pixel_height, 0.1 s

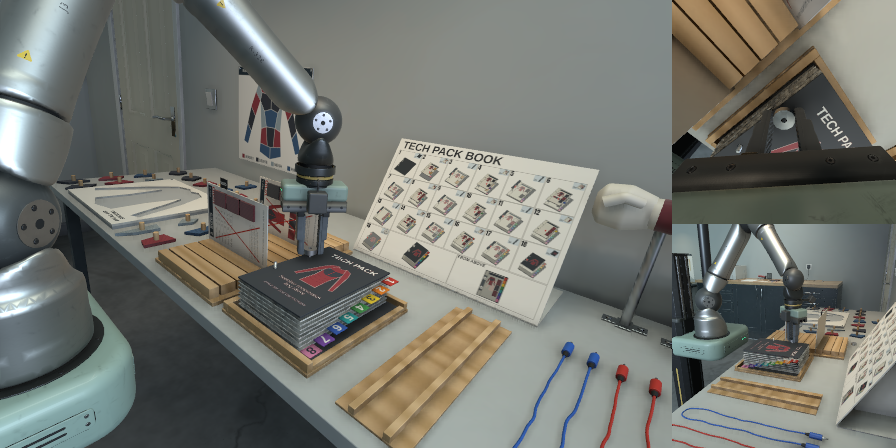R -25 262 624, 0 100 1, 98 0 22, 25. Camera 349, 3 33 95, 100 -8 0

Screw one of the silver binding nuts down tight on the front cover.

R309246085499537500475
